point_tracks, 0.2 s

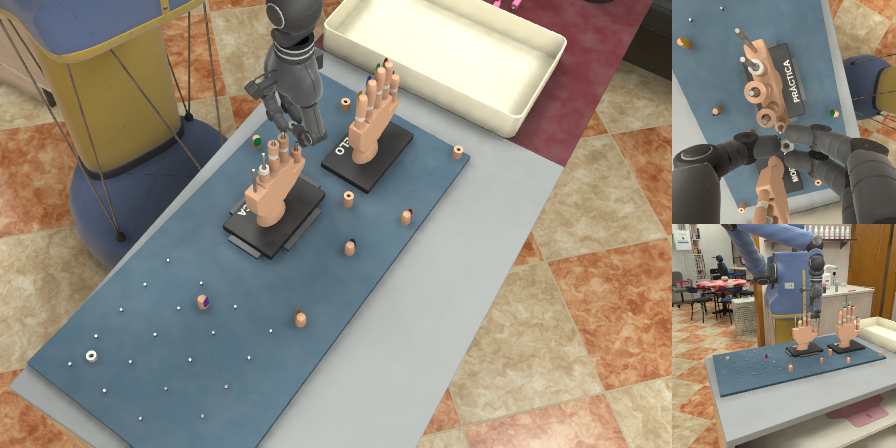R -71 -159 1159, -5 52 85, -58 -71 40, 3, tips 0 -15 159, 15 10 159, -15 11 160. Camera 1101, 6 -52 -85
0: (293.0, 77.7, 1.057)
1: (296.8, 132.4, 1.154)
2: (289.1, 123.4, 1.164)
3: (0.000, -0.015, 0.159)
4: (0.015, 0.010, 0.159)
5: (-0.015, 0.011, 0.160)

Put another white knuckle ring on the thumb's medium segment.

0: (293.4, 84.9, 1.067)
1: (298.6, 139.6, 1.163)
2: (292.0, 132.1, 1.171)
3: (0.000, -0.014, 0.158)
5: (-0.015, 0.009, 0.159)
